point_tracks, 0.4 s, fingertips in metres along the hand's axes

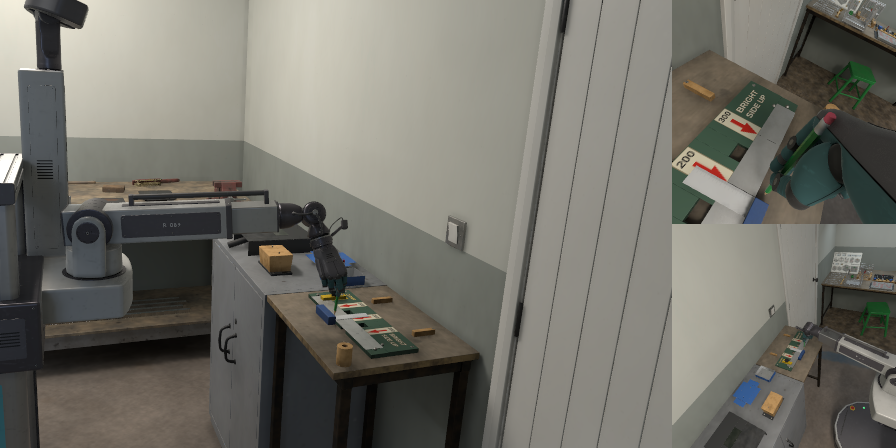R 10 189 1805, 10 85 52, 38 46 -81, 0, tips 14 39 122, 23 50 120, 7 55 123, -8 28 64, -17 31 56. Base. Camera 739, 7 -97 -24
0: (334.4, 254.9, 1.742)
1: (337.3, 287.5, 1.813)
2: (340.0, 291.3, 1.797)
3 thumb: (0.014, 0.039, 0.122)
4 index: (0.023, 0.050, 0.120)
5 middle: (0.007, 0.055, 0.123)
6 ring: (-0.008, 0.028, 0.064)
7 little: (-0.017, 0.031, 0.056)
base: (0.000, 0.000, 0.000)

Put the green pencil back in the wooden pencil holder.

0: (336.4, 250.2, 1.717)
1: (339.2, 283.7, 1.787)
2: (341.9, 287.4, 1.771)
3 thumb: (0.011, 0.052, 0.117)
4 index: (0.022, 0.048, 0.119)
5 middle: (0.006, 0.045, 0.118)
6 ring: (-0.008, 0.029, 0.063)
7 little: (-0.016, 0.031, 0.058)
